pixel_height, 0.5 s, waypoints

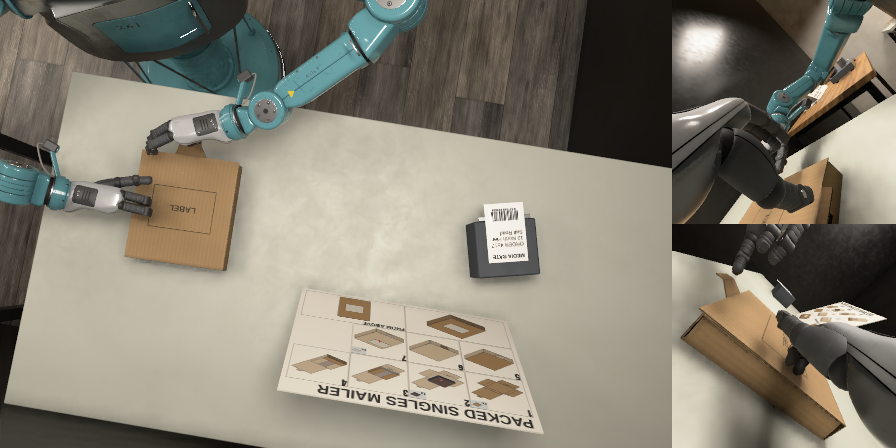R -404 1135 126, 38 92 -10, 90 -39 -20, 0, tips 64 95 80, 23 72 101, 5 75 107. L -313 1060 236, -59 79 -17, 76 61 22, 60, tips 15 -9 124, 21 -85 126, 4 -84 125. Base. Camera 1160, 0 100 8, 100 0 0

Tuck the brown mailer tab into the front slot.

R137205017502500502500t500501500i500500500m500501504 L176150071500500500499t500500500m500499500 B500500500
